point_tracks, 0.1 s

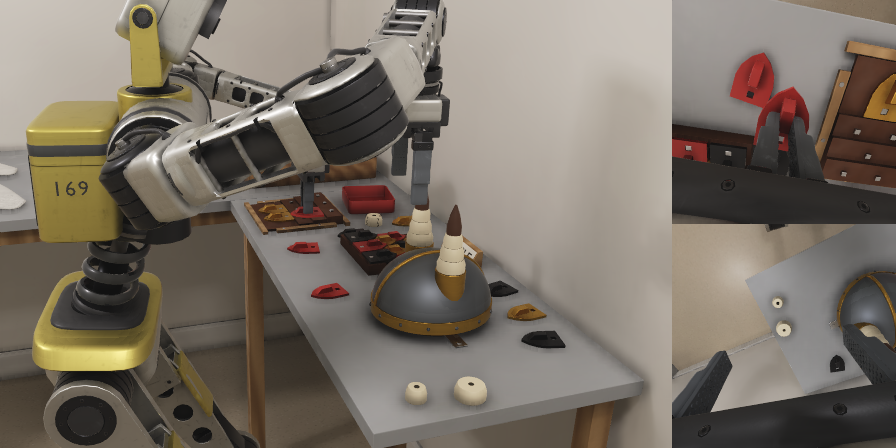R 97 -59 1017, -2 93 37, -13 -37 92, 110. L -63 -38 1641, -3 93 36, -27 -35 90, 11. Base. Camera 651, 2 -93 -37
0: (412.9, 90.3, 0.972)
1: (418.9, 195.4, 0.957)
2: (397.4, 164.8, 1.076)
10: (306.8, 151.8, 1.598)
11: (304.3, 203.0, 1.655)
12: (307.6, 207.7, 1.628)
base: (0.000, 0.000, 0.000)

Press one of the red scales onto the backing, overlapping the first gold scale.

0: (412.9, 90.5, 0.973)
1: (418.9, 195.5, 0.957)
2: (397.4, 165.0, 1.077)
10: (301.6, 145.8, 1.646)
11: (299.2, 196.5, 1.698)
12: (301.5, 199.4, 1.681)
